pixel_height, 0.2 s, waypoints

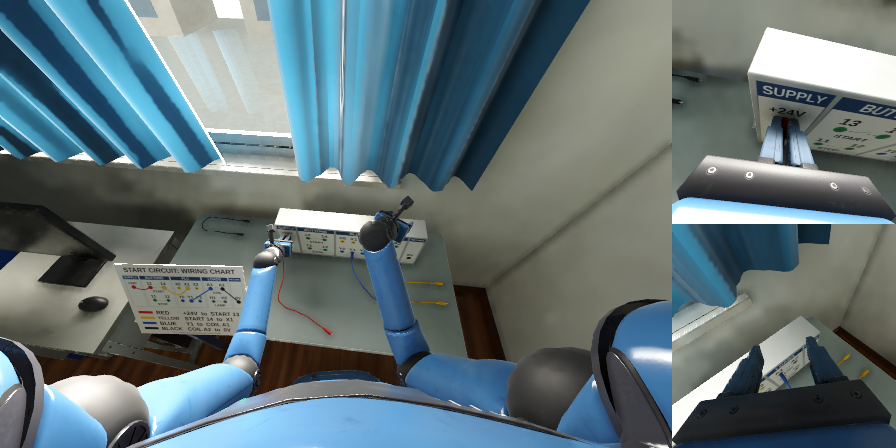R 200 574 457, 49 57 66, 80 1 -60, 60. L -204 793 535, 9 58 81, 99 0 -11, 11. Base. Camera 939, 0 79 61, 100 0 0

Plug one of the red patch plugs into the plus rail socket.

R398220366499499500500 L285238148501500500519 B500500500
